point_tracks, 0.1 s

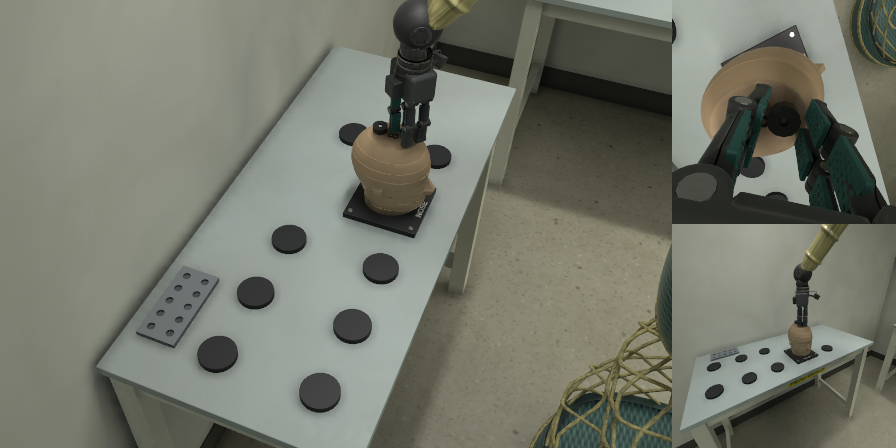R 138 -183 1425, -1 68 73, 44 66 -61, 35. Base. Camera 1932, 0 -68 -73
0: (411.8, 76.5, 1.337)
1: (399.6, 119.8, 1.442)
2: (413.7, 136.3, 1.408)
base: (0.000, 0.000, 0.000)

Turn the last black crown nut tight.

0: (411.9, 76.5, 1.338)
1: (398.7, 120.1, 1.441)
2: (414.7, 136.0, 1.409)
